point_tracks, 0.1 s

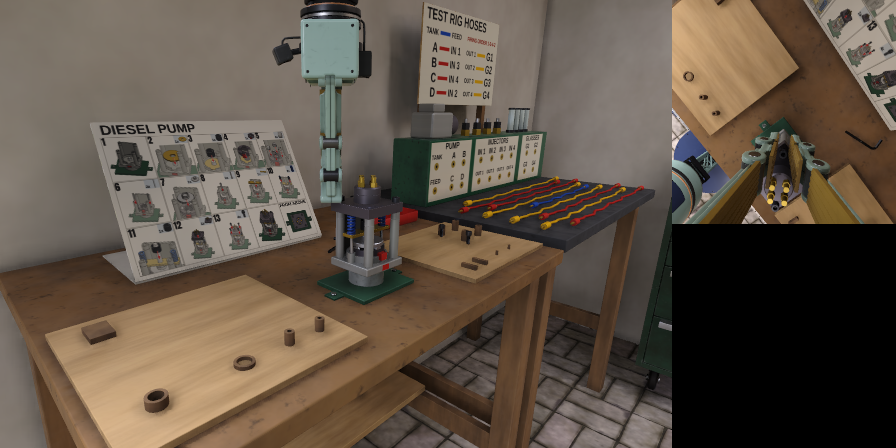R -7 -60 691, 0 97 25, 1 -25 97, 18. Camera 283, 1 -97 -26
0: (330.1, 109.5, 0.661)
1: (330.2, 187.8, 0.672)
2: (330.7, 183.9, 0.709)

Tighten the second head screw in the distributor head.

0: (340.0, 110.0, 0.652)
1: (339.0, 189.2, 0.665)
2: (339.0, 185.0, 0.702)
